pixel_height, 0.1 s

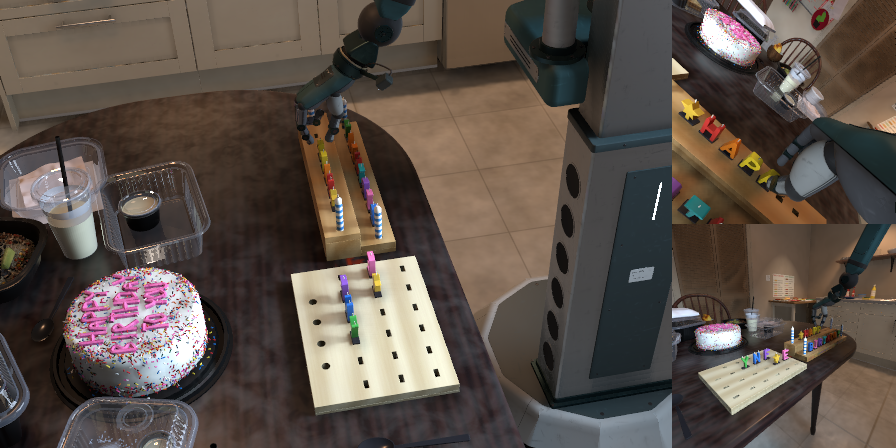R -81 910 1363, -3 100 1, -99 -3 -16, 9, tips 15 30 125, 15 64 125, 6 44 74. Base. Camera 1016, -4 63 77, 100 6 0

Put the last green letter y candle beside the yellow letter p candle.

R311125136499500497499t500500500i500500500m500500500
